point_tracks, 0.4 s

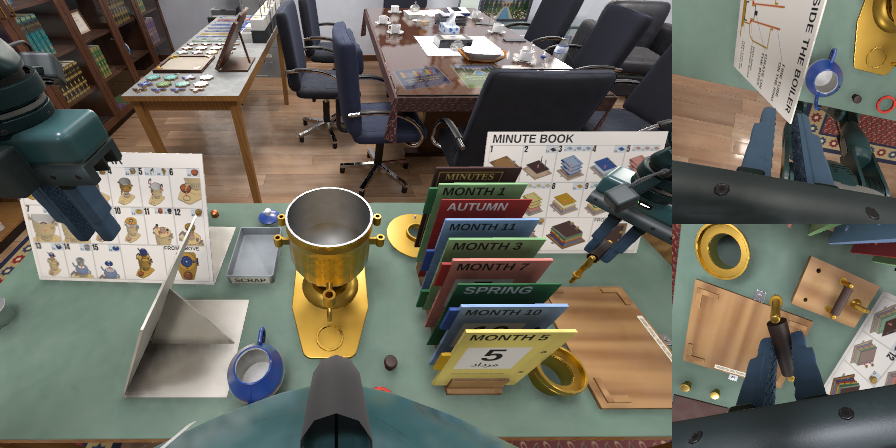R 422 40 484, 0 70 71, -56 -59 58, 15. L -257 4 325, 0 71 71, 100 0 0, 16. Base. Head 0 45. Camera 612, 0 -71 -70
0: (657.7, 189.0, 0.398)
1: (612.9, 255.3, 0.474)
2: (589.6, 241.5, 0.494)
10: (8.1, 120.1, 0.240)
11: (110.7, 226.3, 0.325)
12: (77.1, 226.4, 0.325)
base: (0.000, 0.000, 0.000)
head: (0.001, 0.782)

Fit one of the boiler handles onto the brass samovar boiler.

0: (699.2, 133.2, 0.335)
1: (634.4, 216.6, 0.415)
2: (617.2, 209.4, 0.425)
10: (8.0, 120.2, 0.240)
11: (110.6, 226.3, 0.325)
12: (77.0, 226.3, 0.325)
